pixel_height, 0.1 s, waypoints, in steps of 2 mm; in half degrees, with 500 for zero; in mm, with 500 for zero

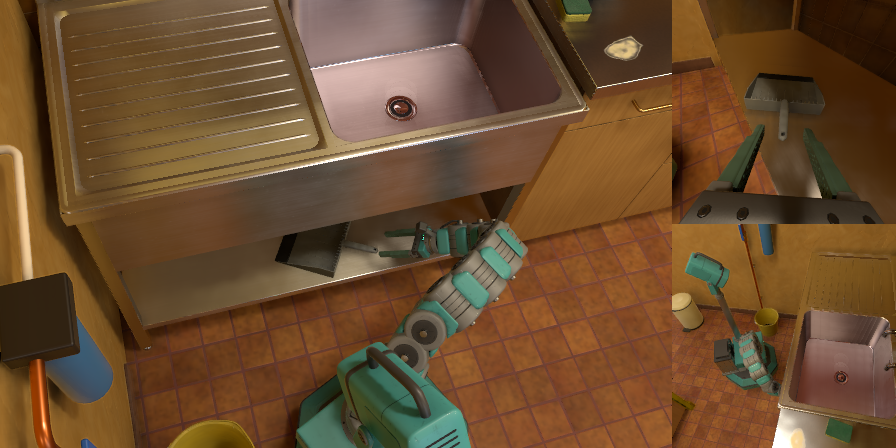R 255 1756 935, -78 58 22, 28 1 96, 56. Camera 2045, 5 87 49, 100 -6 0

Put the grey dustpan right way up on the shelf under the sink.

done
